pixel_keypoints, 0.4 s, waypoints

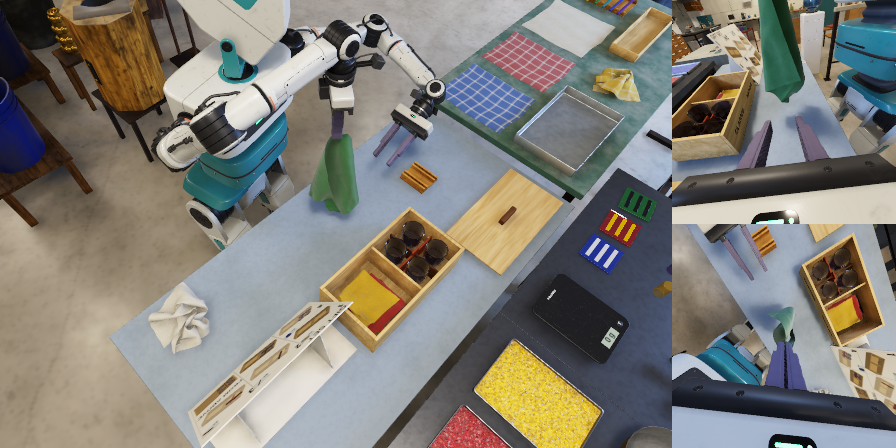R 2 -227 1102, -4 54 84, 13 84 -53, 2. L 149 -208 1387, -62 78 4, -72 -60 35, 44. Base. Camera 1211, 4 -54 -84

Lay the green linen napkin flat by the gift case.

R500304502498358500498363504 L570356498537391495553408495 B500500500
